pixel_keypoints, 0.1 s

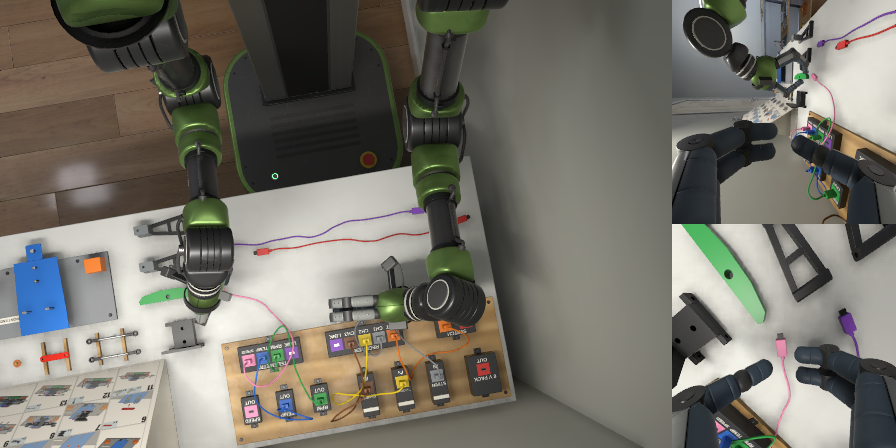R -231 125 1358, -1 8 100, 32 -94 8, 21, tips 0 -20 130, 12 18 130, -12 18 131. L -8 153 1239, -96 11 24, 25 10 96, 14, tips 0 16 129, 12 -15 130, -12 -15 130. Base. Camera 1401, 0 -8 -100

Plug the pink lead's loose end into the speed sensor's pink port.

R369596510377608509383582509t500500500i500500501m500500500 L561619500497627502491628498t500500500i500500500m500500500 B500500500
